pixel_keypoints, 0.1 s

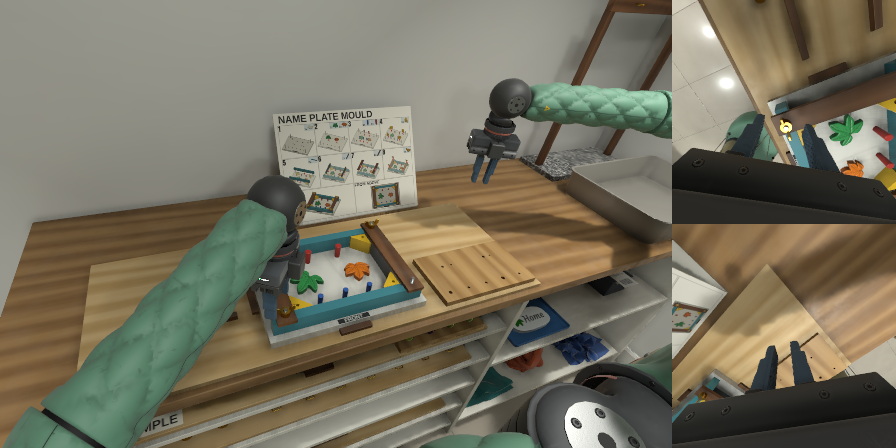R 377 -121 988, -9 79 60, 99 15 -5, 19. L -107 137 683, -9 79 60, 22 -57 79, 53. Camera 647, 9 -79 -60

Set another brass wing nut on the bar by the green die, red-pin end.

R658366500 L414536479423589483411635480
